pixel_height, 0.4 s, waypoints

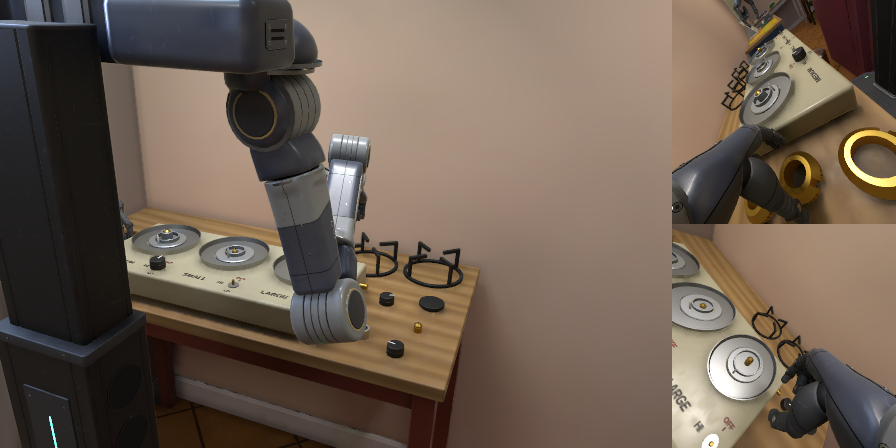R 19 437 1023, -1 100 0, 4 0 100, 25, tips 15 19 124, 15 75 126, 6 44 74, -10 40 66, -21 39 60. L -592 575 1289, 0 100 0, -98 0 19, 93, tips 15 7 124, 24 -101 125, 6 -101 126, -10 -40 66, -21 -39 59. Base. Camera 637, 1 37 93, 100 -3 0

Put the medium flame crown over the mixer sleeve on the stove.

R354247192499449500501t500500501i500500500m500500500r500500500l500500500 L107236061500500500500t500500500i500500500m500500500r500500500l500500499 B500500500
